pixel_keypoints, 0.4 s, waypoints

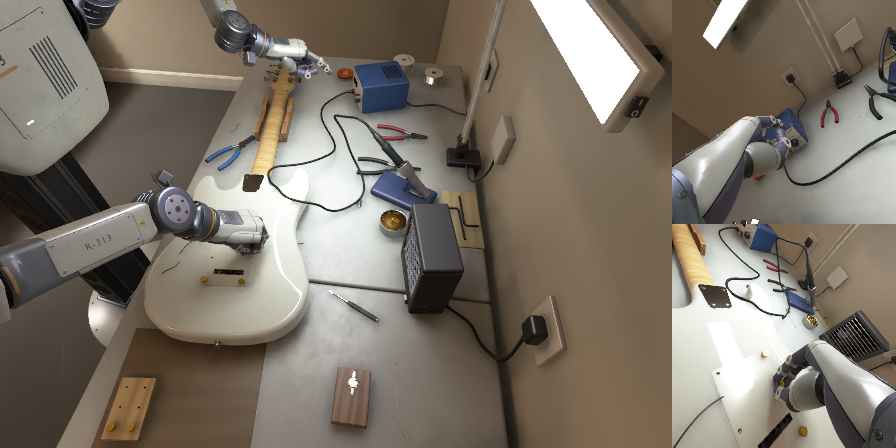R -178 48 766, 0 61 79, 86 -40 31, 2, tips 15 38 124, 24 54 125, 6 55 126, -10 43 56, -22 42 51. L -77 -389 1030, 37 49 79, -90 40 17, 0, tips 33 -78 94, 29 -110 121, 5 -40 64, -10 -37 59, -22 -37 54. Base. Camera 716, 0 -61 -79

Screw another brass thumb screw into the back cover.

R400476500409532506416534493t501511496i499494497m499494497r500500500l500500500 L450227501467287501474282501t500500500i500500500m500500500r500500500l500500500 B500500500
